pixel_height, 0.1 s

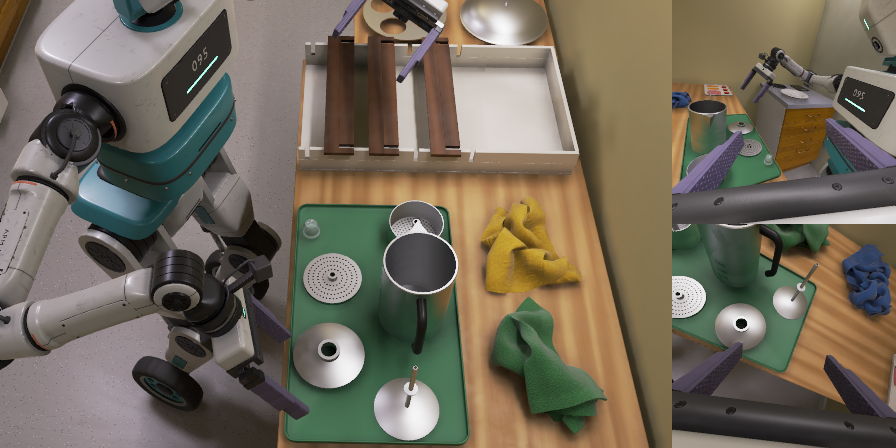R -65 984 448, 49 87 -7, 23 -20 -95, 128. L 66 856 1001, -53 18 -83, -82 -34 46, 128. Camera 1146, 0 81 59, 100 0 0

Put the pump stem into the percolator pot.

R313366168510523496500 L370051289
